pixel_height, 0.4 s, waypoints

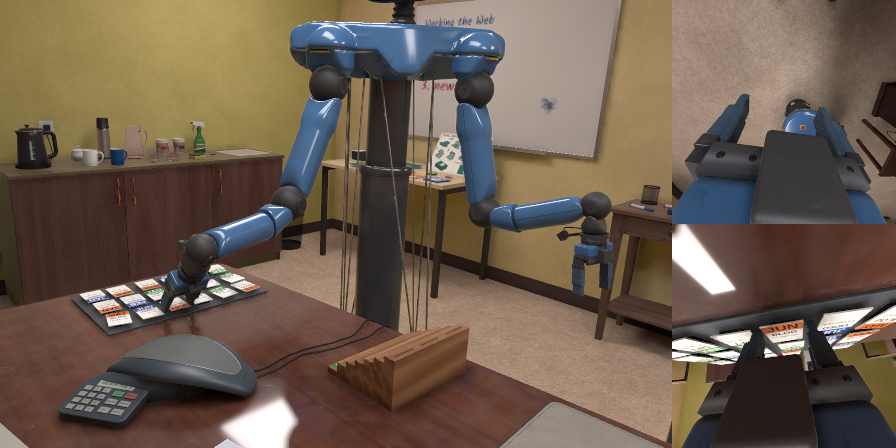R -395 570 1314, -41 80 45, -74 0 -68, 60. L 708 510 1363, 8 99 -7, -89 4 -46, 94. Base. Camera 598, 1 25 97, 100 -3 0

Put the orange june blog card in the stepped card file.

R177301028499500500488 L591287088499501500500 B500501500
